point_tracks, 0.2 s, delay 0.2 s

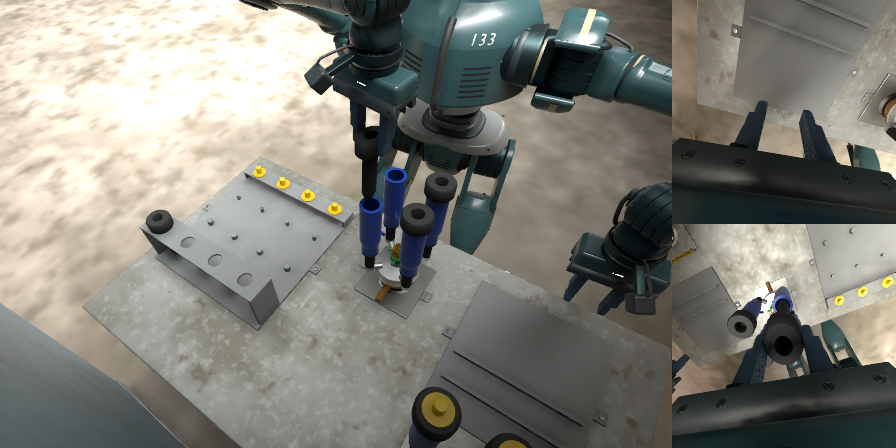R 55 -128 599, 4 63 78, -72 -52 46, 40. L 406 122 634, 4 64 76, -86 -37 36, 40. Base. Camera 1537, -5 -64 -77
0: (373.2, 65.2, 0.506)
1: (386.0, 147.6, 0.586)
2: (356.1, 131.1, 0.613)
10: (624.6, 255.6, 0.543)
11: (566.2, 290.7, 0.645)
12: (606.5, 306.9, 0.623)
base: (0.000, 0.000, 0.000)

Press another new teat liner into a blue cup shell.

0: (376.0, 70.4, 0.511)
1: (387.9, 151.0, 0.591)
2: (359.4, 135.3, 0.618)
10: (624.2, 255.5, 0.543)
11: (565.9, 290.6, 0.645)
12: (606.2, 306.8, 0.623)
